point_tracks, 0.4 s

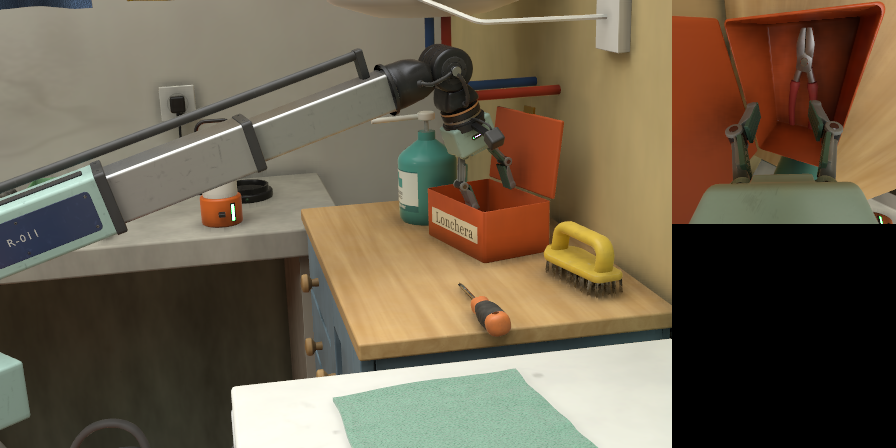R 256 -54 1589, 37 85 38, -85 48 -23, 62. Base. Camera 483, -5 -96 -28
0: (465.6, 127.1, 1.543)
1: (508.6, 179.2, 1.599)
2: (468.6, 202.3, 1.580)
base: (0.000, 0.000, 0.000)

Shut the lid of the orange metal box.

0: (448.1, 112.4, 1.526)
1: (506.4, 145.2, 1.582)
2: (473.3, 180.8, 1.574)
